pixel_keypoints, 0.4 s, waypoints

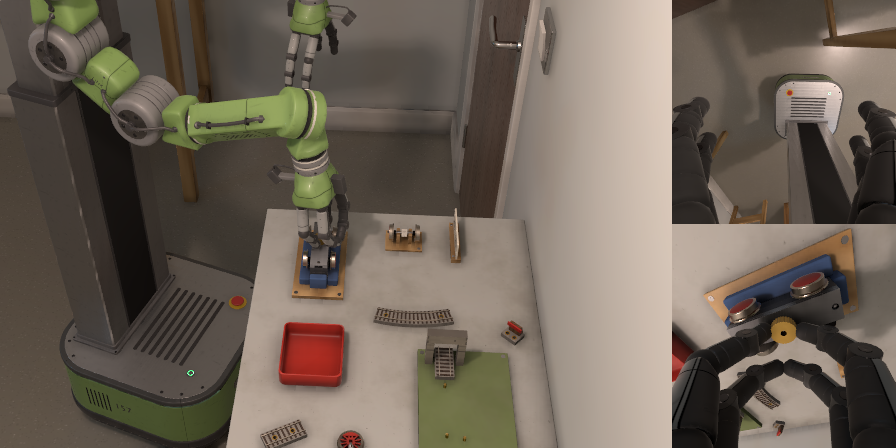R -12 22 1565, 18 78 60, 40 -61 68, 19, tips 19 -17 147, 18 18 146, -18 6 143, -18 -7 143. L -49 -325 1823, -1 74 67, -38 62 -69, 126, tips 18 74 147, 18 -74 147, -18 -74 147, -18 74 147. Base. Camera 1148, 1 -74 -67

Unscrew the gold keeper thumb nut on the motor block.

R480439496496515510489503503t500510496i500487496m500498499r500503499 L475182500461288500489235500 B500500500
